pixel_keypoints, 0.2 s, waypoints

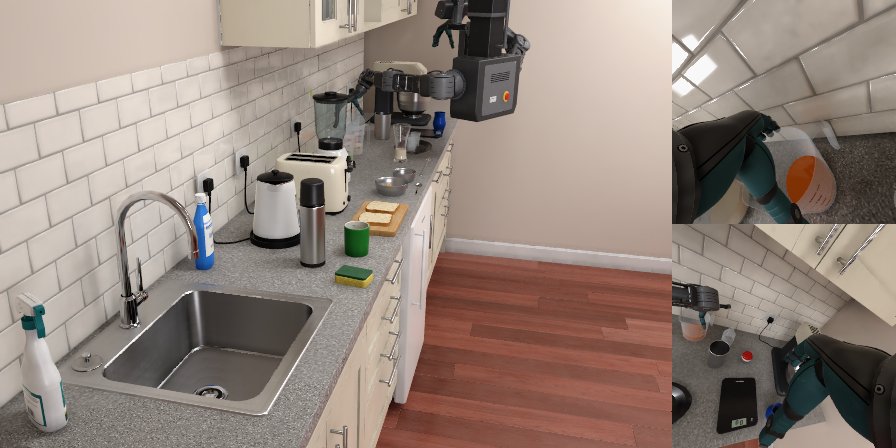R 553 -920 3460, 0 94 35, -70 -25 67, 96, tips 15 -12 123, 21 106 124, 4 106 125, -13 107 122. L 68 -566 3508, 0 94 34, 96 -10 28, 96, tips 15 27 115, 21 -117 118, 4 -117 119, -12 -117 116. Base. Camera 1733, 0 -94 -35

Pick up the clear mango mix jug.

R607197500 L512304500522337500501339500t500496502i500501500m500505503r500505503 B500500500
